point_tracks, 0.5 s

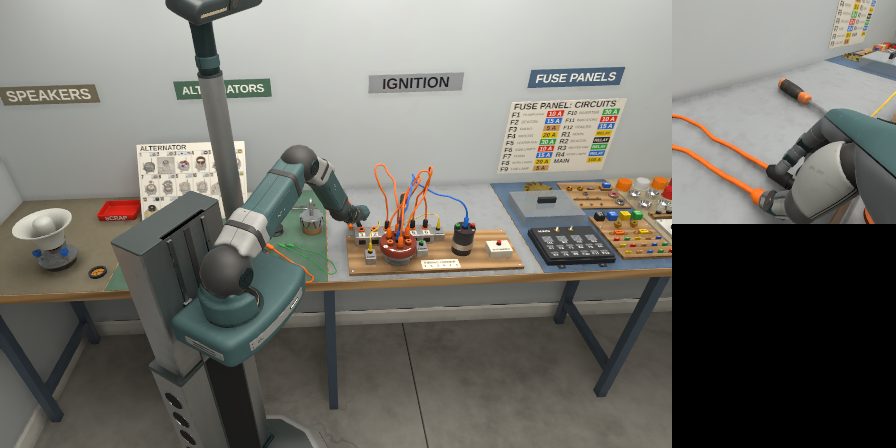R 66 -14 1727, -22 37 90, 90 -27 33, 12, tips 15 28 124, 15 66 125, 6 44 74. Base. Camera 1895, -2 -81 -58
0: (361.2, 206.6, 1.619)
1: (348.7, 220.5, 1.722)
2: (356.2, 218.2, 1.732)
3: (0.015, 0.028, 0.124)
4: (0.015, 0.066, 0.125)
5: (0.006, 0.044, 0.074)
base: (0.000, 0.000, 0.000)

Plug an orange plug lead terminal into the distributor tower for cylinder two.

0: (359.3, 212.5, 1.638)
1: (346.9, 225.7, 1.741)
2: (354.3, 223.4, 1.752)
3: (0.014, 0.027, 0.124)
4: (0.015, 0.065, 0.125)
